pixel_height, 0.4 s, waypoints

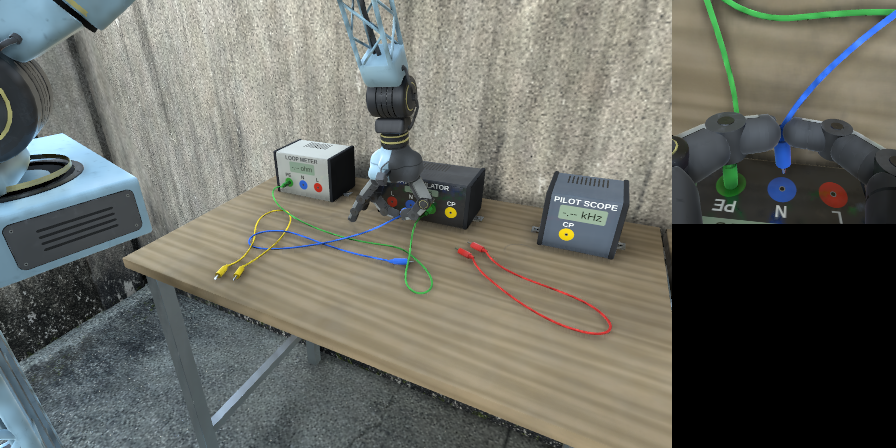R 125 447 880, 8 100 3, -87 5 49, 1, tips 0 -15 158, 30 108 169, 0 10 160, -30 108 170. Camera 489, -2 46 89, 100 5 0

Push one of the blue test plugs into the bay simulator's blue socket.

R403212040500500500499t500503499m500495498r500500500
